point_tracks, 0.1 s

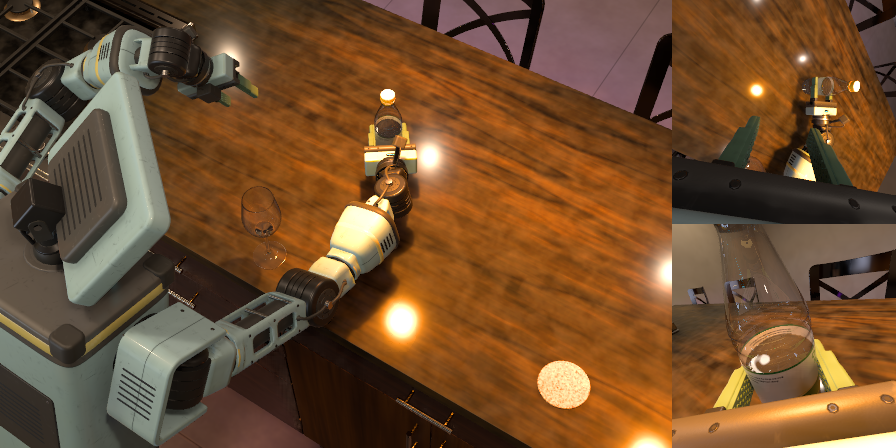R 116 -208 2085, -2 -72 69, 100 -5 -3, 59. L -190 -251 1831, 51 26 82, 86 -20 -47, 55. Camera 2600, -6 -57 -82
0: (390.2, 166.4, 2.003)
1: (369.2, 130.5, 2.087)
2: (404.9, 128.5, 2.084)
10: (199.5, 70.7, 1.732)
11: (253.7, 89.5, 1.814)
12: (222.4, 99.7, 1.849)

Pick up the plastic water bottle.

0: (389.6, 163.1, 1.993)
1: (369.6, 127.2, 2.077)
2: (403.0, 125.1, 2.074)
10: (199.7, 70.7, 1.732)
11: (253.8, 89.5, 1.814)
12: (222.5, 99.7, 1.849)
